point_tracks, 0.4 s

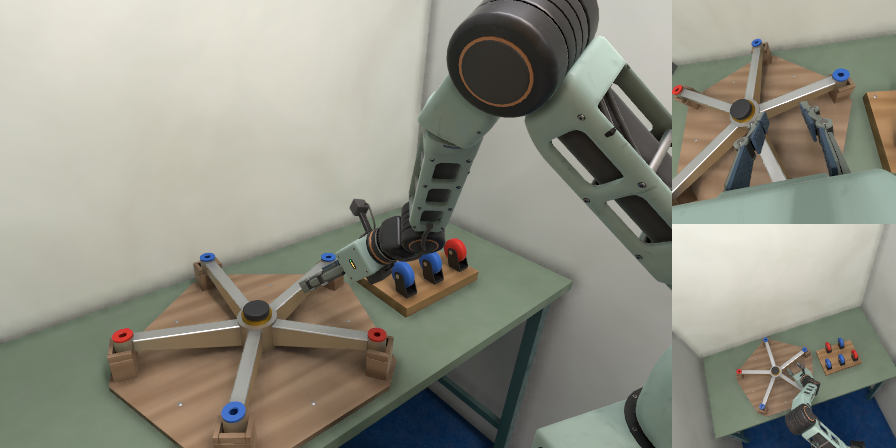R -31 105 880, -58 36 73, 64 -35 69, 57. Base. Camera 647, 1 -89 -46
0: (356.9, 257.4, 0.793)
1: (306.4, 284.3, 0.854)
2: (332.0, 267.7, 0.907)
base: (0.000, 0.000, 0.000)

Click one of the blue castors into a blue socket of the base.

0: (404.0, 259.2, 0.817)
1: (353.1, 282.0, 0.887)
2: (378.2, 267.4, 0.935)
